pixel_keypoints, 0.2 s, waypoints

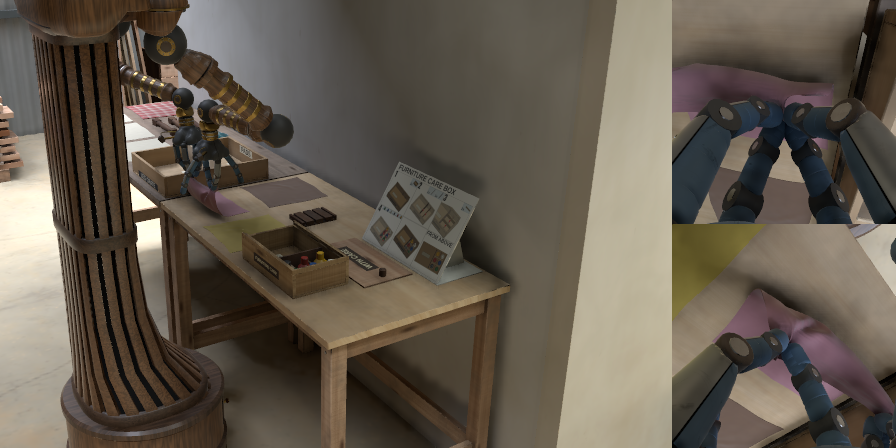R -458 -145 3103, -1 92 39, -54 -33 77, 0, tips 0 -8 180, 116 0 177, 0 11 181, -116 0 177. L -551 -202 3237, 10 97 22, -97 5 23, 1, tips 0 12 179, 13 -1 179, 1 -8 182, -10 1 181. Base. Camera 2045, 1 -92 -39

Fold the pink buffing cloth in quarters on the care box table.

R376398501t500509495i500500500m500486493r500500499 L354378501357424501359423502t500491495i486501492m498519489r517499489 B500500500
